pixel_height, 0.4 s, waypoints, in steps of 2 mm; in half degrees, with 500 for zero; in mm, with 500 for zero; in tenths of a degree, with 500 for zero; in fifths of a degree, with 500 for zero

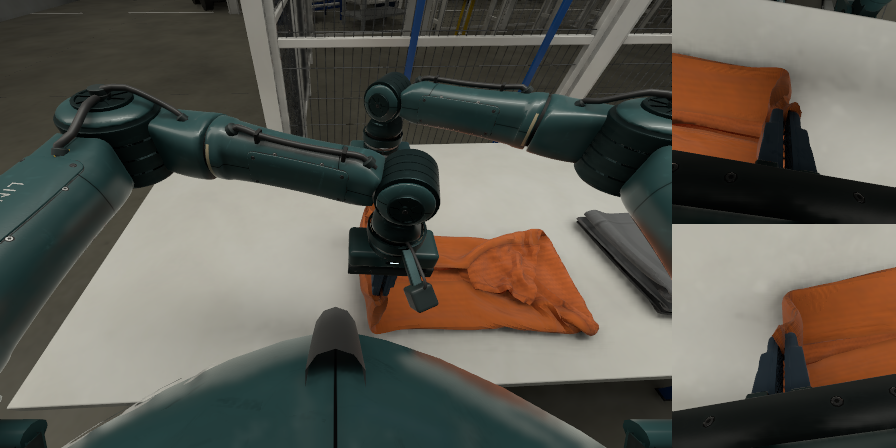R 81 381 426, -1 100 1, 100 1 -4, 4. L 73 381 206, 0 100 0, -100 0 5, 4. Base. Head 0 48. Camera 1340, 0 74 67, 100 0 0

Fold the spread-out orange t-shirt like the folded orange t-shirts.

R372195480499500500498 L380286479499500500502 B498455500 E500500
